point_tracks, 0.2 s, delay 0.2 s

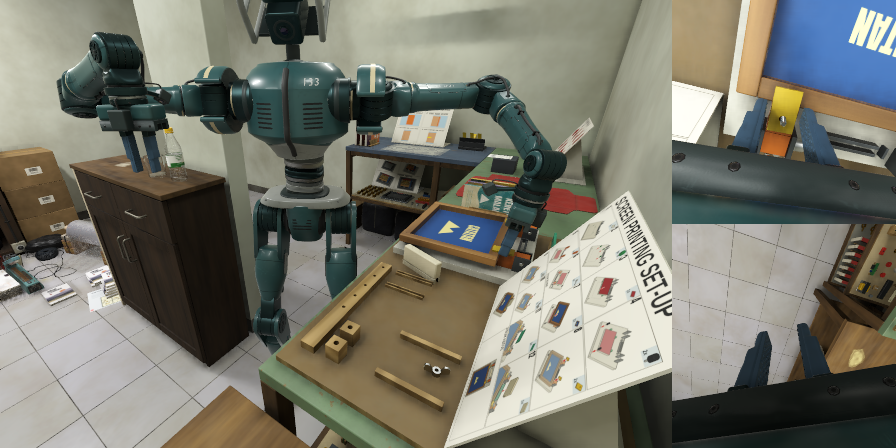R -398 -121 648, 1 91 41, 100 3 -8, 29. L 413 56 753, -13 87 48, 54 -35 77, 37. Base. Camera 450, -1 -91 -42
0: (129.2, 103.9, 0.599)
1: (134.3, 165.0, 0.650)
2: (156.5, 165.2, 0.646)
10: (525.5, 201.6, 0.695)
11: (505.9, 241.3, 0.775)
12: (503.2, 250.8, 0.731)
base: (0.000, 0.000, 0.000)

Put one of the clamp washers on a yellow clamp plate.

0: (129.1, 103.8, 0.599)
1: (134.3, 165.0, 0.650)
2: (156.5, 165.2, 0.646)
10: (520.1, 184.5, 0.687)
11: (502.4, 227.4, 0.761)
12: (498.3, 233.8, 0.730)
